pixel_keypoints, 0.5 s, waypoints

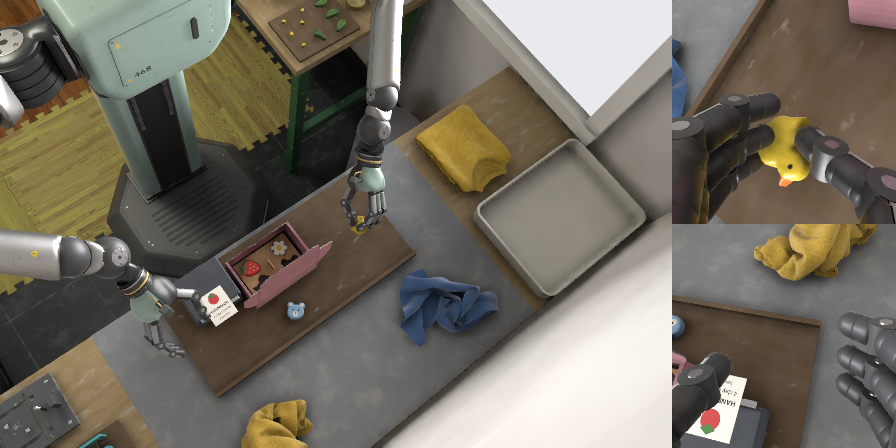R -301 218 1247, 49 67 56, -61 72 -33, 70, tips 0 -44 145, 23 43 147, 0 43 146, -23 43 147. L 59 -6 1528, -14 94 31, -86 -27 42, 12, tips 0 16 145, 23 -12 146, 0 -14 146, -23 -21 147. Base. Camera 1484, 11 -34 -93

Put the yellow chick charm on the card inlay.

R314605500368631501336686499t500500500i500500500m500500500r500500500 L479434465467503461475508463t500496499i500500500m500500500r500508498 B500500500
